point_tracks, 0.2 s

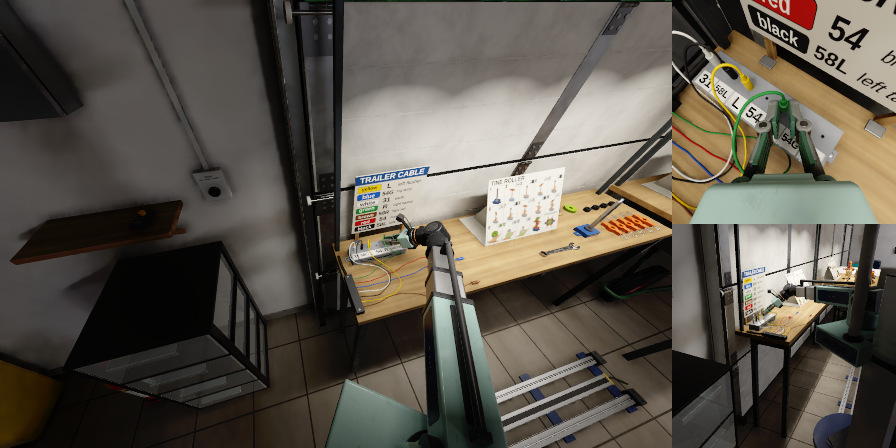R 221 71 967, -59 15 80, 61 -56 56, 11. Base. Camera 807, 0 -71 -71
0: (409.8, 236.4, 0.871)
1: (384.3, 241.5, 0.958)
2: (387.8, 237.2, 0.976)
base: (0.000, 0.000, 0.000)

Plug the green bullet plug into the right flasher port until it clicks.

0: (409.1, 237.8, 0.878)
1: (384.6, 242.0, 0.968)
2: (386.9, 239.2, 0.979)
